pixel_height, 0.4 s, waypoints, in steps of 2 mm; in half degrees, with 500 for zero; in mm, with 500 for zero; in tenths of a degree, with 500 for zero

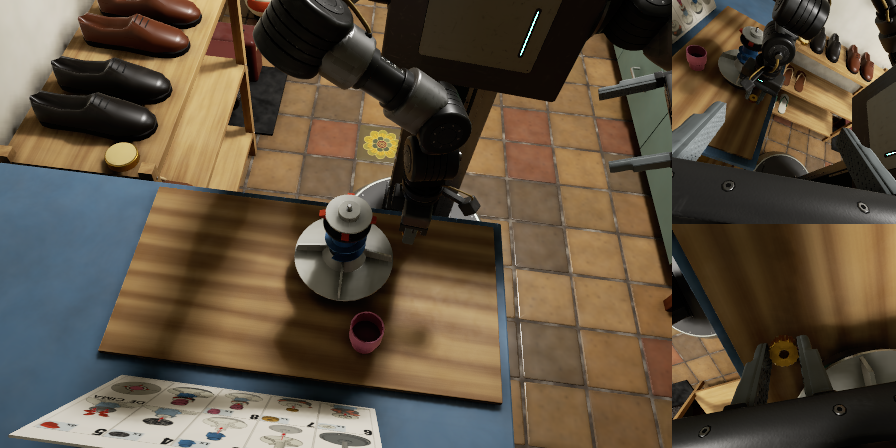R 177 846 544, 0 100 0, -21 0 -98, 27. L 428 561 545, -86 49 14, 4 -22 97, 110. Base. Camera 1743, 4 84 55, 100 -5 0

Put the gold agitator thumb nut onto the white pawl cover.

R387193523500463500473 L612127591
